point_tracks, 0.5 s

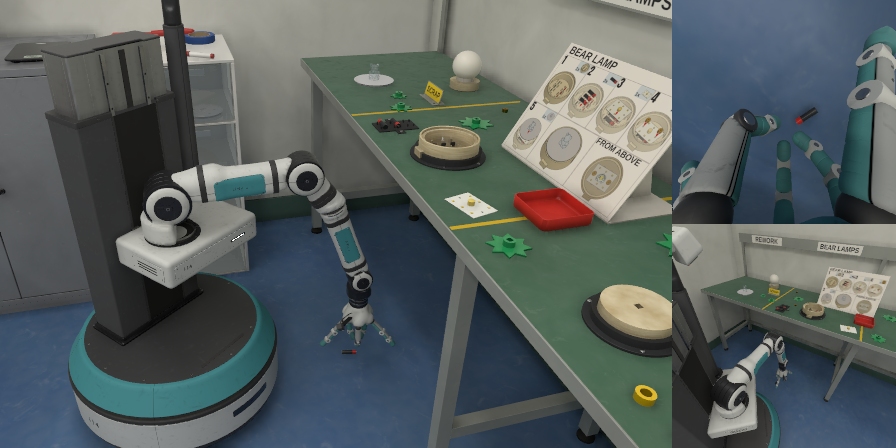R 69 379 1869, -1 86 50, -1 -50 86, 23, tips 0 -19 147, 111 -36 131, 11 16 147, -12 15 147, -113 -37 129. Base. Camera 1387, 2 -86 -51
0: (357.1, 309.3, 1.808)
1: (356.2, 342.5, 1.850)
2: (355.7, 333.7, 1.887)
3: (0.000, -0.019, 0.147)
4: (0.111, -0.036, 0.131)
5: (0.011, 0.016, 0.147)
6: (-0.012, 0.015, 0.147)
7: (-0.113, -0.037, 0.129)
base: (0.000, 0.000, 0.000)

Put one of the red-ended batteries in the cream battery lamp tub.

0: (356.4, 306.2, 1.860)
1: (355.8, 338.5, 1.903)
2: (354.7, 330.0, 1.939)
3: (0.000, -0.020, 0.147)
4: (0.113, -0.037, 0.129)
7: (-0.113, -0.036, 0.129)
